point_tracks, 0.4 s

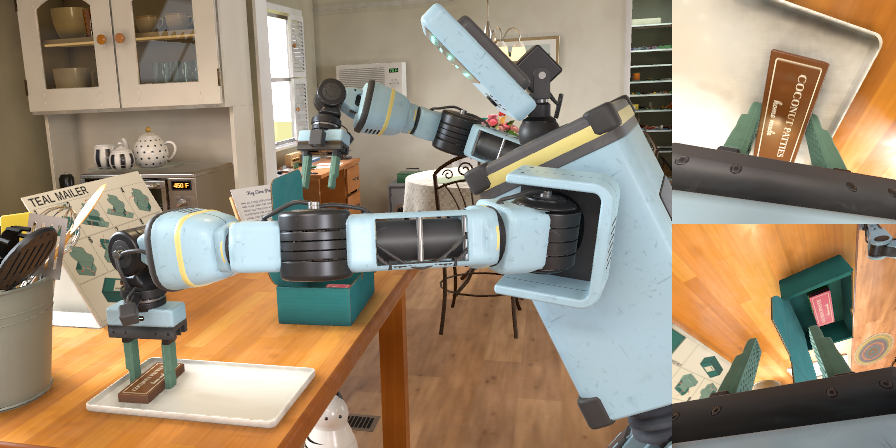R -40 -93 1633, -12 98 -19, 91 3 -41, 56. L -288 243 1128, 5 98 18, -97 0 24, 49. Base. Camera 1365, -5 -98 -19
0: (324.0, 131.9, 1.655)
1: (302.7, 182.1, 1.648)
2: (332.7, 182.3, 1.617)
10: (144.6, 304.0, 1.106)
11: (132.1, 376.3, 1.137)
12: (172.1, 378.6, 1.120)
base: (0.000, 0.000, 0.000)

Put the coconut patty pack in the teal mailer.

0: (323.8, 131.9, 1.655)
1: (302.6, 182.1, 1.648)
2: (332.5, 182.3, 1.617)
10: (144.8, 282.5, 1.102)
11: (136.2, 355.9, 1.131)
12: (168.4, 357.4, 1.117)
